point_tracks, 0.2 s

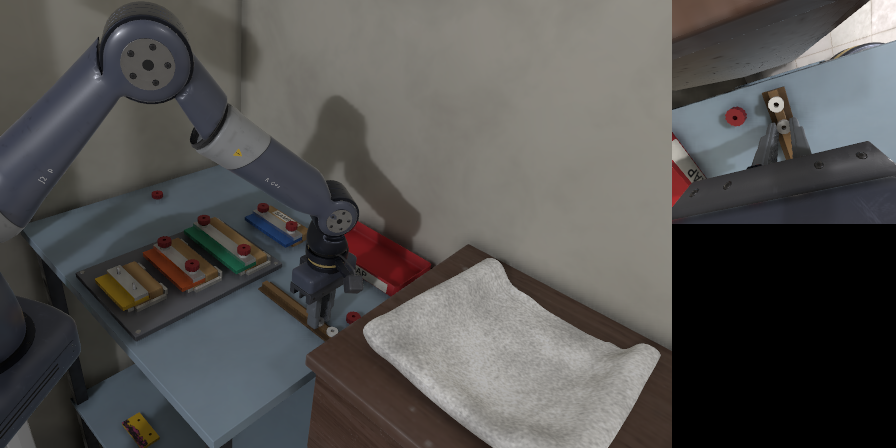R -30 164 911, -10 84 53, -68 33 -66, 19. Camera 652, 10 -84 -53
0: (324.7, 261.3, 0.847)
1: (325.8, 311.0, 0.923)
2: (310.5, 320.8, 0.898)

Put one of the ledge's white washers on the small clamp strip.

0: (322.6, 253.2, 0.838)
1: (320.3, 306.3, 0.909)
2: (312.3, 311.3, 0.895)
